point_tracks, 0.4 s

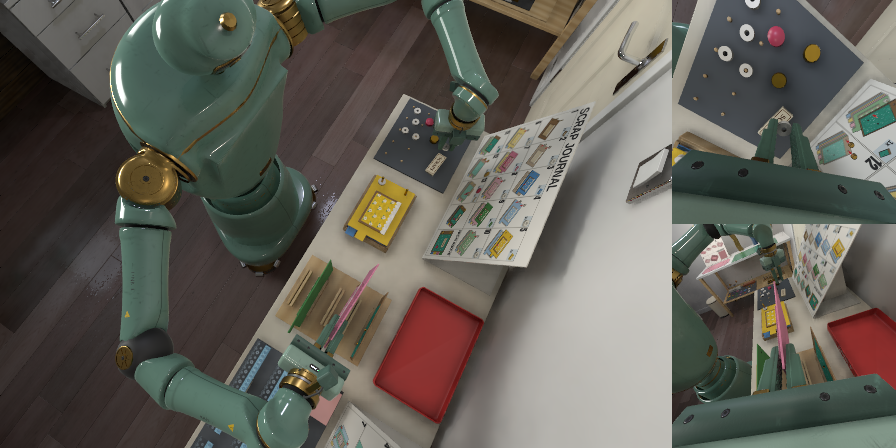R 4 191 683, 44 -58 69, 84 54 -8, 7. L 297 -211 963, 0 30 95, 99 14 -5, 19. Base. Camera 920, 0 -31 -95
0: (305.6, 378.7, 0.600)
1: (330.8, 319.4, 0.684)
2: (342.9, 327.5, 0.681)
10: (460.4, 118.2, 0.849)
11: (453.0, 145.1, 0.963)
12: (438.4, 143.3, 0.964)
base: (0.000, 0.000, 0.000)

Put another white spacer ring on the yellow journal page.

0: (309.3, 360.9, 0.619)
1: (334.4, 302.4, 0.693)
2: (342.0, 308.8, 0.697)
10: (437.1, 141.7, 0.806)
11: (430.3, 168.3, 0.919)
12: (418.3, 164.0, 0.922)
